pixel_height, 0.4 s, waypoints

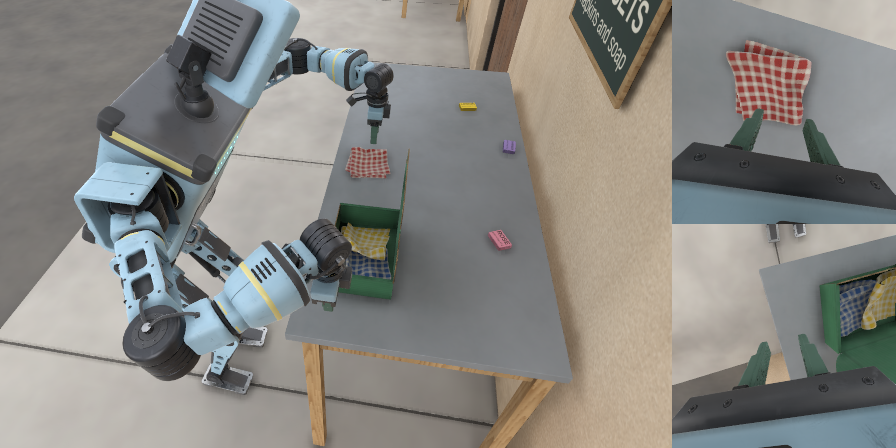R -14 785 558, 3 98 18, 17 -18 97, 40. L 130 867 1280, 0 100 0, 16 0 99, 56. Base. Camera 973, 0 71 70, 100 0 0

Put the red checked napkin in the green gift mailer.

R330295189 L374133098500500500500 B500500500
